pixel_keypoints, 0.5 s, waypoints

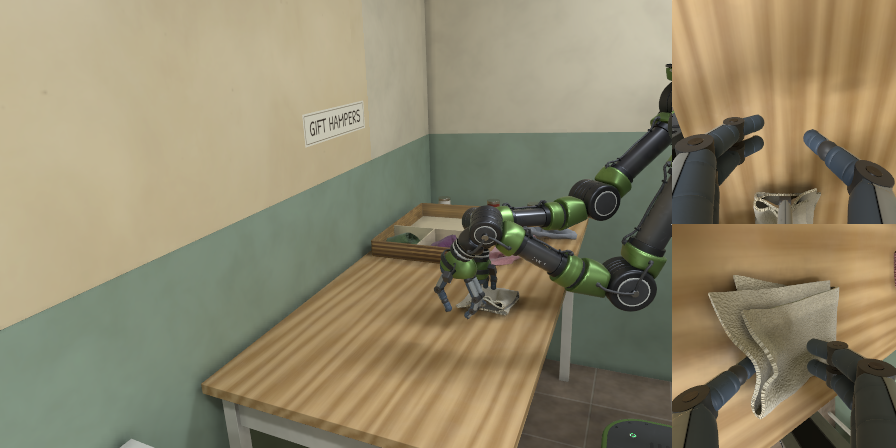R 427 198 1518, 35 68 65, 44 -73 53, 45, tips 0 -32 145, 12 31 147, -12 31 147. L 306 210 1326, 8 95 29, -79 -11 60, 39, tips 0 28 145, 12 -28 147, -12 -27 146. Base. Camera 1500, -8 -95 -29

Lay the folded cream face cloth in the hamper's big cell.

R645547511641614479649597494t500499500i500501500m500500500 L620557500611620498631627502t500500500i500500500m500500500 B500500500
